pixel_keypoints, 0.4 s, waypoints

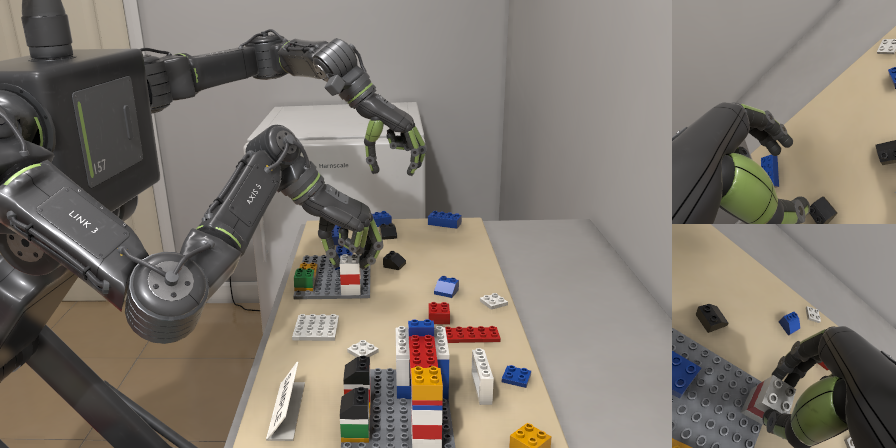R 23 58 1042, 7 91 41, 100 -4 -7, 28, tips 15 25 124, 23 68 126, 6 67 125, -10 42 56, -22 41 51. L 108 -107 1196, 5 93 36, -98 -3 21, 52, tips 15 -13 124, 24 -80 125, 6 -80 126, -10 -40 66, -21 -39 59. Base. Camera 1312, -5 -93 -36

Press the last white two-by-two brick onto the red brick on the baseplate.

R515432488496537489542534488t500487500i500514500m500513500r500497505l501497504 L554318500538413499573413500t500500500i500499500m500500500r500500500l500500499 B500500500
